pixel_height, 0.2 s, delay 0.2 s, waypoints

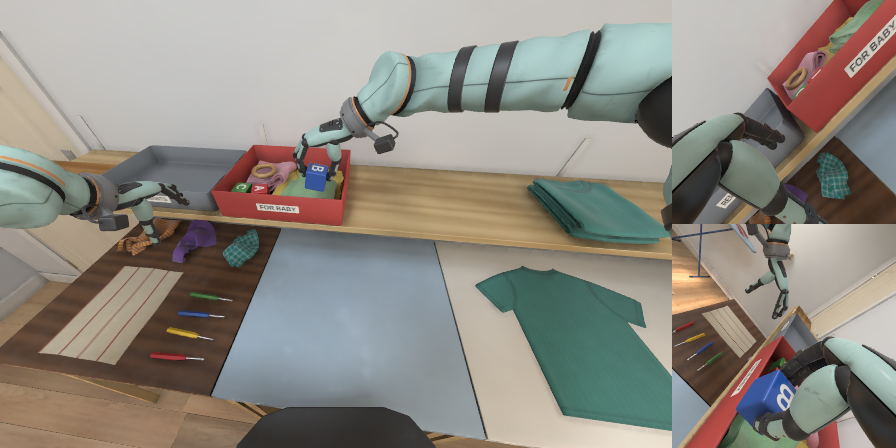R -41 231 395, -20 97 11, -97 -21 9, 35, tips 13 12 105, 18 59 105, 3 60 105. L -326 295 329, 2 98 18, -11 18 -98, 81, tips 13 11 103, 18 -87 105, 4 -89 105. Base. Head 0 40. Camera 698, 0 68 73, 100 0 0

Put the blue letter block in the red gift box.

R282171457500500500486t501520496i499487497m500492498 L169218402499500500500t500500500i500499499m500500501 B500500500 E500500
